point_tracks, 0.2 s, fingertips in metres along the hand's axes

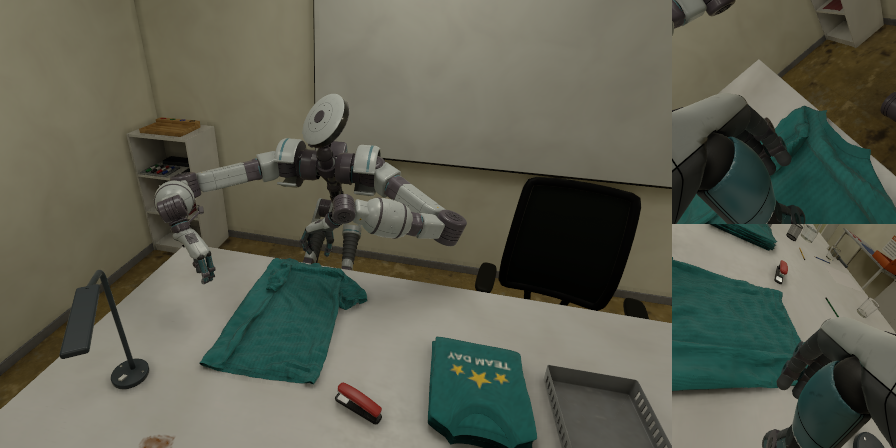R -476 176 1451, -1 87 49, 67 37 -65, 49, tips 21 23 153, 30 93 155, 5 93 155. L -69 106 1631, -1 88 48, 90 21 -37, 49, tips 21 -24 153, 30 -93 155, 6 -93 155. Base. Camera 1051, 1 -87 -49
0: (197.0, 243.8, 1.393)
1: (197.9, 267.9, 1.474)
2: (206.8, 276.5, 1.429)
3 thumb: (0.021, 0.023, 0.153)
4 index: (0.030, 0.093, 0.155)
5 middle: (0.005, 0.093, 0.155)
10: (317.7, 223.1, 1.573)
11: (325.6, 251.2, 1.618)
12: (310.5, 247.2, 1.643)
13 thumb: (0.021, -0.024, 0.153)
14 index: (0.030, -0.093, 0.155)
15 middle: (0.006, -0.093, 0.155)
base: (0.000, 0.000, 0.000)

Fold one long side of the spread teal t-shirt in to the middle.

0: (197.1, 243.8, 1.393)
1: (198.0, 267.8, 1.474)
2: (206.9, 276.5, 1.429)
3 thumb: (0.021, 0.022, 0.153)
4 index: (0.030, 0.092, 0.155)
10: (317.7, 223.1, 1.573)
11: (325.7, 251.2, 1.618)
12: (310.6, 247.2, 1.643)
15 middle: (0.006, -0.092, 0.155)
base: (0.000, 0.035, -0.048)
